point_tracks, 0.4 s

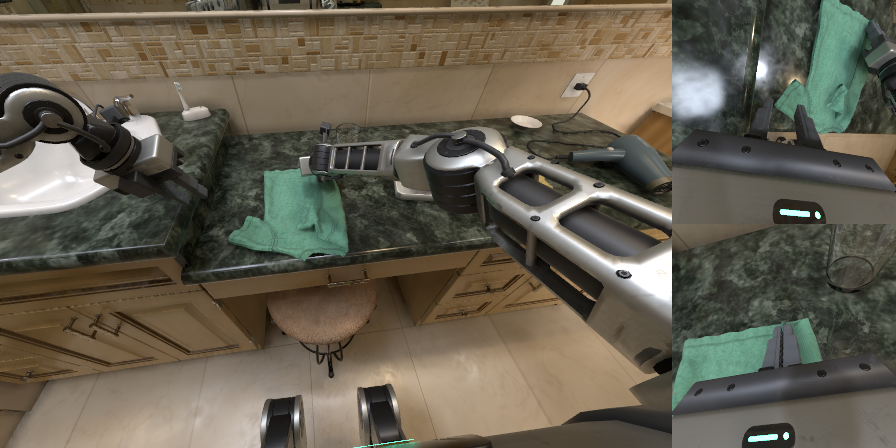R -55 -170 704, -16 -16 97, 98 -16 14, 2. L -279 -56 448, 25 35 91, 95 -28 -15, 31. Base. Head -6 48. Camera 433, 0 -67 -74
0: (321.0, 163.3, 0.587)
1: (313.4, 167.3, 0.702)
2: (320.5, 166.4, 0.705)
10: (124.0, 156.0, 0.339)
11: (202.0, 189.7, 0.444)
12: (179.3, 197.7, 0.452)
base: (0.000, 0.000, 0.000)
head: (-0.104, 0.836)

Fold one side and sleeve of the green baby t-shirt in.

0: (322.8, 163.3, 0.588)
1: (312.2, 167.6, 0.702)
2: (324.6, 166.1, 0.707)
10: (124.0, 156.1, 0.339)
11: (202.0, 189.8, 0.444)
12: (179.3, 197.7, 0.452)
